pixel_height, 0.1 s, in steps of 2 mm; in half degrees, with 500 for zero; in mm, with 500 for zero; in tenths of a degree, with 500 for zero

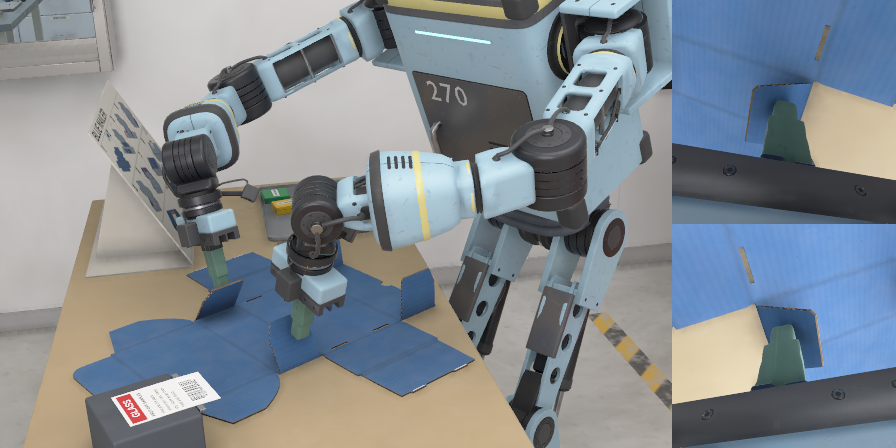R -214 638 1389, 18 96 -22, 60 -29 -74, 0. L -83 637 1229, -18 96 23, 61 29 -74, 0. Base. Camera 1487, -2 36 93, 100 5 0

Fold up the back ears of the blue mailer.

R228298416510500508500 L293334417489500492500 B500500500
